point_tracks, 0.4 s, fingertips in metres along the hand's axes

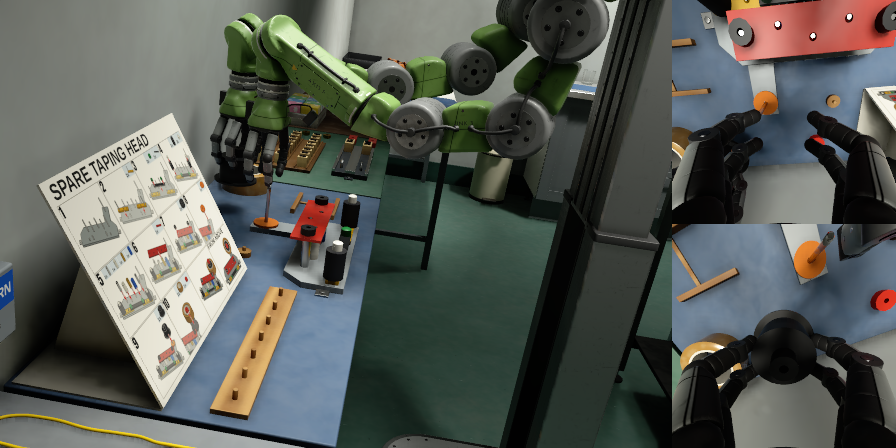R -213 -143 1446, -14 93 35, -46 25 -85, 57, tips 18 -37 146, 18 37 146, -18 35 146, -18 -36 146. L -139 -101 1319, -13 92 36, -23 33 -92, 51, tips 19 33 147, 18 -34 147, -18 -33 147, -18 33 147. Base. Camera 525, 13 -93 -35
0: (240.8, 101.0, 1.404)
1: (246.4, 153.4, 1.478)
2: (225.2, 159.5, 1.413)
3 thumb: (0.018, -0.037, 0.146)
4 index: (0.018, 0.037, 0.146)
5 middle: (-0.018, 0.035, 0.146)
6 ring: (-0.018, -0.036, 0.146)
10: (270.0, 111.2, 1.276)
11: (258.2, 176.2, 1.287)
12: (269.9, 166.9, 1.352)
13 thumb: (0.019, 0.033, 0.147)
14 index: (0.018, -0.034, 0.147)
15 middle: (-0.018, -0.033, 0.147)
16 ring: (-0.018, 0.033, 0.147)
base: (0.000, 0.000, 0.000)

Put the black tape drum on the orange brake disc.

0: (262.6, 86.4, 1.336)
1: (261.9, 141.7, 1.407)
2: (252.9, 148.4, 1.349)
3 thumb: (0.018, -0.020, 0.142)
4 index: (0.019, 0.011, 0.140)
5 middle: (-0.017, 0.010, 0.140)
6 ring: (-0.017, -0.011, 0.140)
10: (257.0, 110.8, 1.203)
11: (250.5, 180.5, 1.213)
12: (252.9, 169.2, 1.279)
13 thumb: (0.019, 0.034, 0.147)
16 ring: (-0.018, 0.034, 0.147)
